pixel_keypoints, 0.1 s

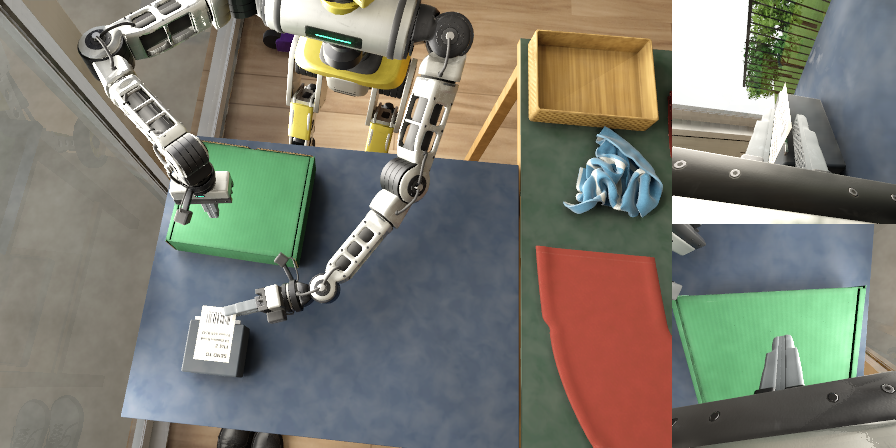R -259 -27 1105, 1 45 89, -100 3 0, 0. L -225 190 1135, -96 25 9, 16 26 95, 22. Base. Camera 1220, 0 -29 -96

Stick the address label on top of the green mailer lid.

R364436500 L450609501401630501394627501 B500500500
